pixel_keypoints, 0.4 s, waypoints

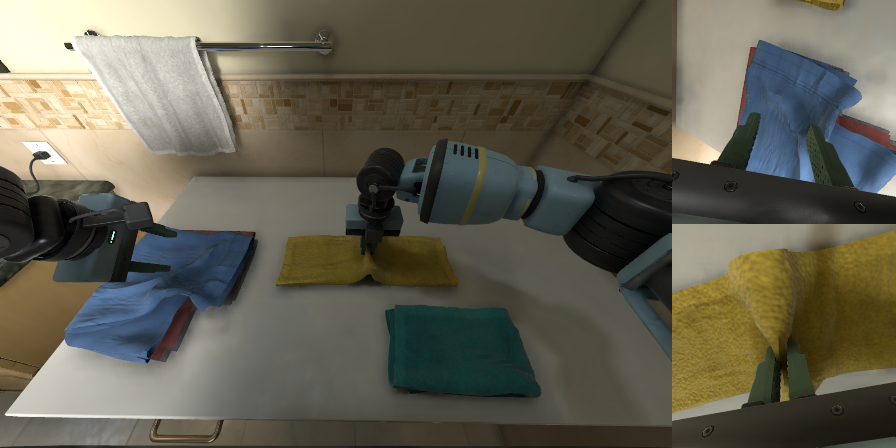R 75 60 534, -1 70 72, 100 3 -1, 9. L -300 46 389, 9 27 96, 0 96 -27, 49. Base. Head 0 46. Camera 1258, 0 -70 -72

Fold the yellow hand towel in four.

R540442393527509411537509411 L248515501 B500500500
